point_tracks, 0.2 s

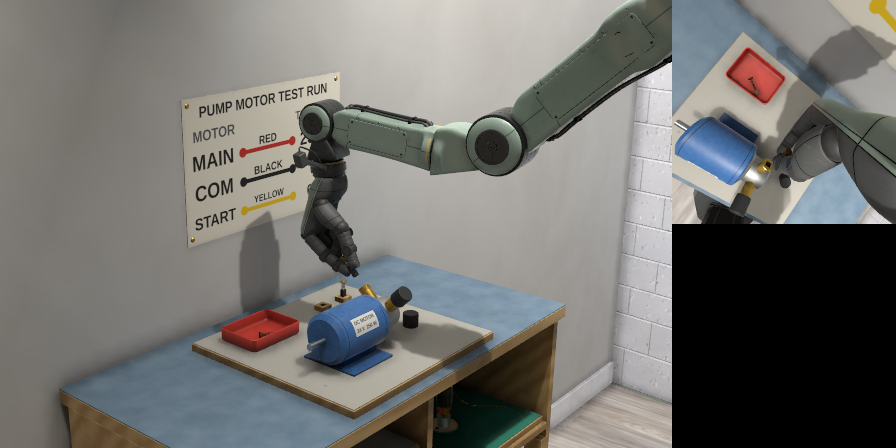R 21 71 1765, 53 82 -22, -54 53 66, 0, tips 19 45 149, 22 67 151, 8 53 78, -13 50 69. Base. Camera 751, 0 -95 -30
0: (311.8, 208.5, 1.791)
1: (349.8, 259.7, 1.758)
2: (343.8, 265.2, 1.771)
3: (0.019, 0.045, 0.149)
4: (0.022, 0.067, 0.151)
5: (0.008, 0.053, 0.078)
6: (-0.013, 0.050, 0.069)
base: (0.000, 0.000, 0.000)

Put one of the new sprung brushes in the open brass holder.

0: (314.8, 213.0, 1.789)
1: (352.9, 264.3, 1.756)
2: (346.9, 269.8, 1.769)
3: (0.020, 0.051, 0.147)
4: (0.023, 0.060, 0.149)
5: (0.008, 0.053, 0.079)
